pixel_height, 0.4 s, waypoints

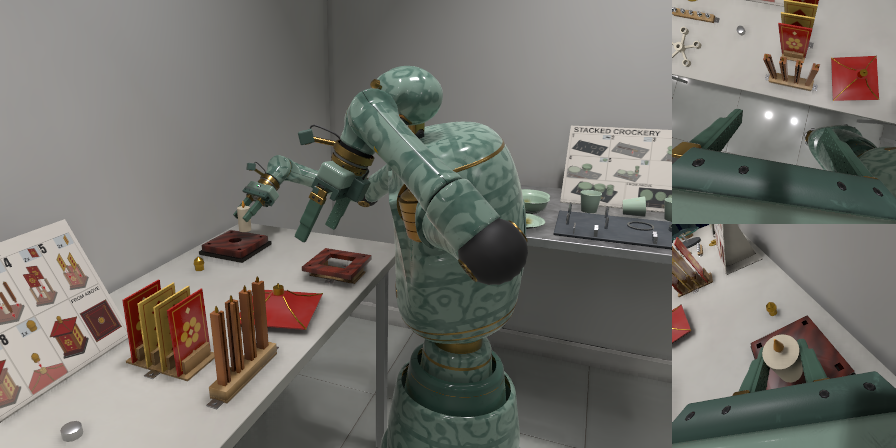R -305 539 1613, -57 57 -60, -73 0 69, 38. L -37 321 888, -43 90 4, 40 15 90, 110. Base. Camera 649, -1 33 94, 100 2 0

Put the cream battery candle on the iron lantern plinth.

R242214107500502500462 L318226329 B500500500
